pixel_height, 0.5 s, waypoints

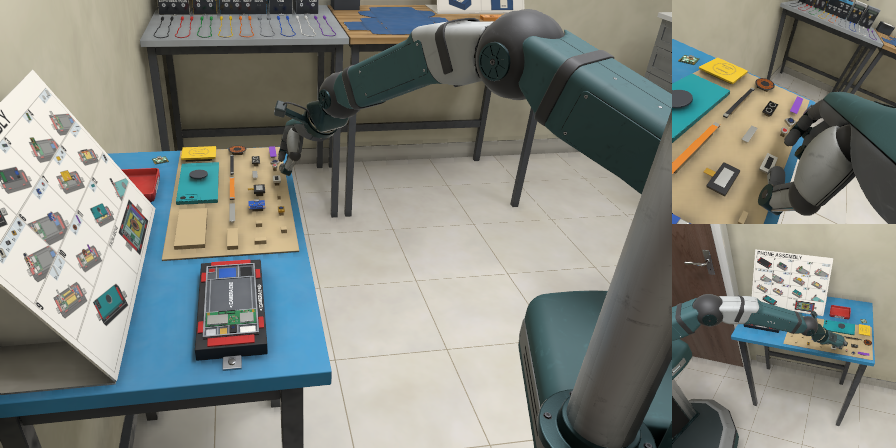R -94 499 1014, -40 91 -6, -15 0 99, 17, tips 17 24 107, 17 69 107, 7 44 74. Base. Camera 542, 1 53 85, 100 -3 0

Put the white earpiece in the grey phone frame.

R276179011500500500501t500500500i500500500m500500500 B499500500
